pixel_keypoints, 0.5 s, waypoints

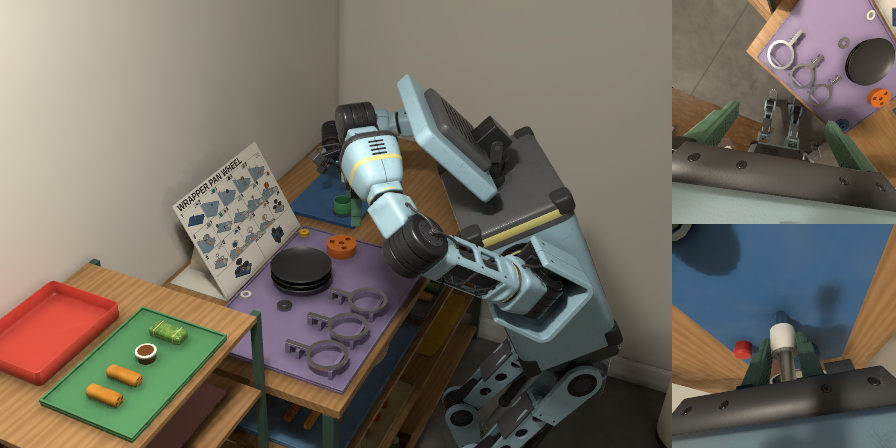R 33 -164 2678, 21 52 83, -90 -24 37, 30. L 38 -39 1786, -1 84 54, -7 -54 84, 110. Base. Camera 2193, 0 -84 -54

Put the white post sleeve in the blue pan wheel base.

R501405507512438509506436504 L518400500 B500500500
